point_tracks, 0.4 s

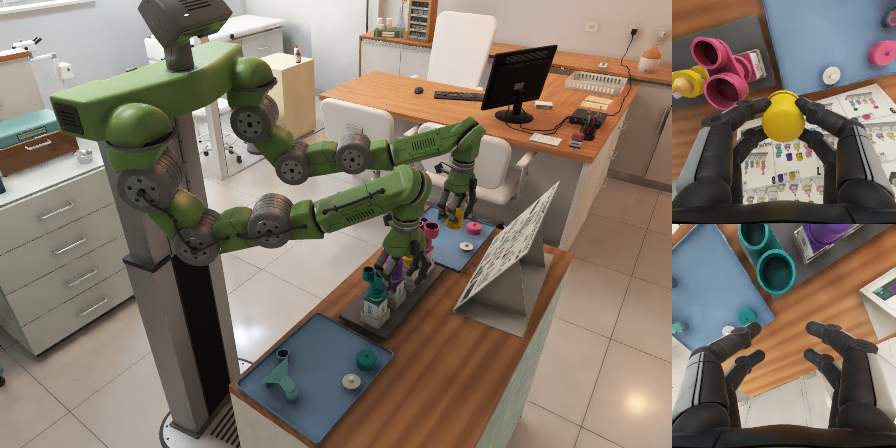R 155 132 1146, 1 84 54, 91 -23 34, 49, tips 19 -33 147, 18 32 146, -18 32 146, -18 -32 146. L 350 -27 1414, 1 84 55, 77 -35 52, 24, tips 20 19 146, 18 -22 146, -18 -20 145, -18 20 146. Base. Camera 952, -1 -84 -55
0: (403.7, 237.0, 1.081)
1: (387.8, 282.6, 1.135)
2: (412.9, 274.8, 1.158)
3: (0.019, -0.033, 0.147)
4: (0.018, 0.032, 0.146)
5: (-0.018, 0.032, 0.146)
6: (-0.018, -0.032, 0.146)
10: (460.1, 177.4, 1.348)
11: (459.5, 211.3, 1.425)
12: (449.8, 216.5, 1.402)
13: (0.020, 0.019, 0.146)
14: (0.018, -0.022, 0.146)
15: (-0.018, -0.020, 0.145)
16: (-0.018, 0.020, 0.146)
base: (0.000, 0.000, 0.000)

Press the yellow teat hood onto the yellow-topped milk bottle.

0: (384.5, 282.5, 1.034)
1: (368.8, 328.0, 1.087)
2: (395.3, 319.0, 1.111)
10: (450.0, 177.0, 1.263)
11: (448.1, 214.0, 1.337)
12: (441.0, 217.7, 1.321)
13: (0.019, -0.008, 0.132)
14: (0.019, 0.018, 0.124)
15: (-0.017, 0.018, 0.124)
16: (-0.017, -0.018, 0.125)
